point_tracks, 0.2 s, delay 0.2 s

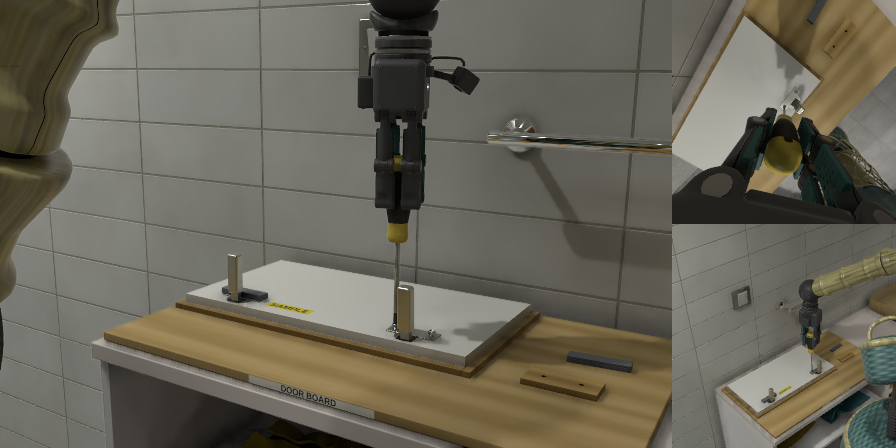R 75 -40 853, 0 98 21, -21 21 -96, 31. Camera 344, 0 -98 -21
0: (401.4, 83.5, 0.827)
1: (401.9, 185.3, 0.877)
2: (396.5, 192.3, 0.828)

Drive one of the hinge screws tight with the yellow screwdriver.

0: (401.4, 80.2, 0.827)
1: (402.2, 182.9, 0.871)
2: (397.6, 188.5, 0.832)
